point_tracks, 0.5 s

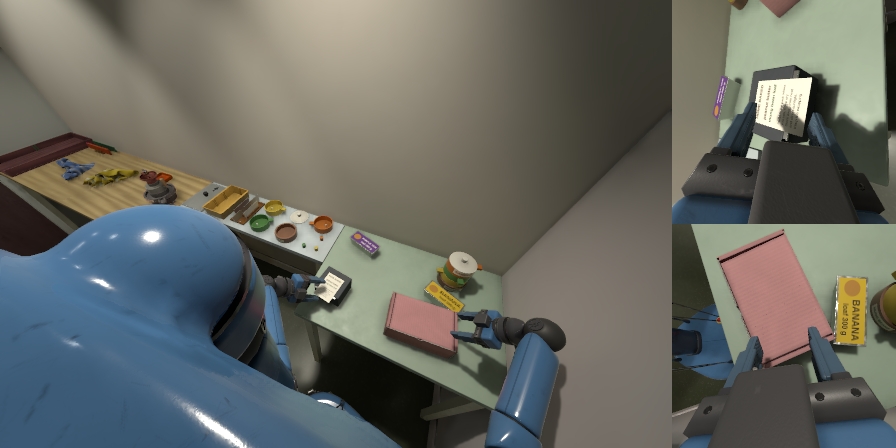R 402 331 730, -45 29 85, 57 -63 52, 60. L -71 260 889, 77 22 60, -37 92 15, 68. Base. Camera 919, 0 -70 -72
0: (497.5, 328.6, 0.628)
1: (454.8, 335.5, 0.709)
2: (461.9, 314.1, 0.751)
10: (290.3, 287.0, 0.817)
11: (313.2, 298.0, 0.896)
12: (321.2, 278.7, 0.883)
base: (0.000, 0.000, 0.000)

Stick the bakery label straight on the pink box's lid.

0: (497.6, 328.8, 0.628)
1: (454.9, 335.6, 0.709)
2: (462.0, 314.2, 0.751)
10: (291.2, 287.2, 0.820)
11: (315.8, 293.7, 0.896)
12: (320.1, 283.2, 0.889)
